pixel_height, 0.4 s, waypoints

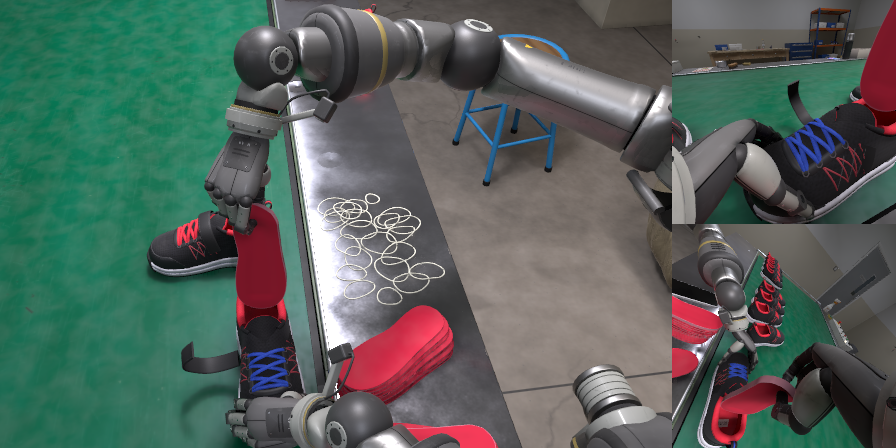R -105 547 562, -3 100 1, -32 0 -95, 0, tips 13 29 91, 16 43 91, 5 38 53, -8 36 47, -18 35 42. L -89 763 445, -9 79 61, 99 1 13, 75, tips 13 5 105, 17 -82 106, 4 -83 106, -10 -87 103, -22 -81 89. Camera 788, 0 70 72, 100 0 0

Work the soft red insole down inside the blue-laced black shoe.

R243229178492500499501t503511494i502490493m500500500r500500500l500500500 L269402024500500500485t500458498i499522501m500511500r500504501l500502501
